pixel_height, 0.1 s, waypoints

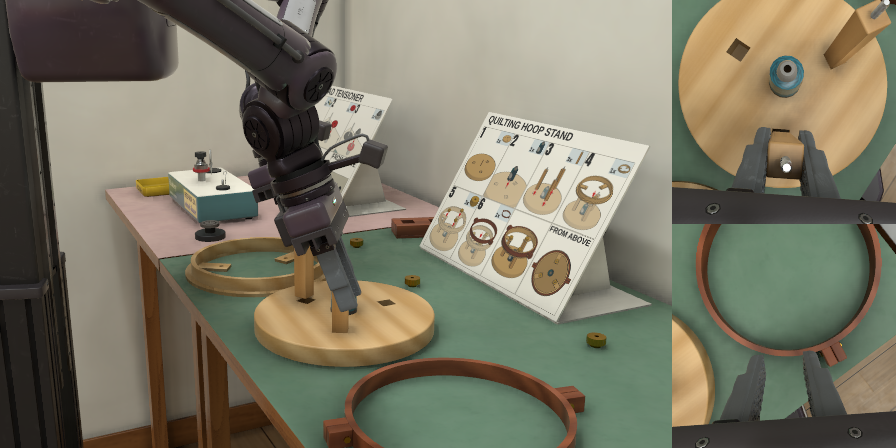R 13 319 831, 35 93 -5, -13 0 -99, 30. L -46 341 1122, 31 92 -23, -58 0 -82, 21. Base. Camera 471, 0 27 96, 100 0 0

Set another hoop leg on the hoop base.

R347292153500499500500 L306238129500498500488 B500500500
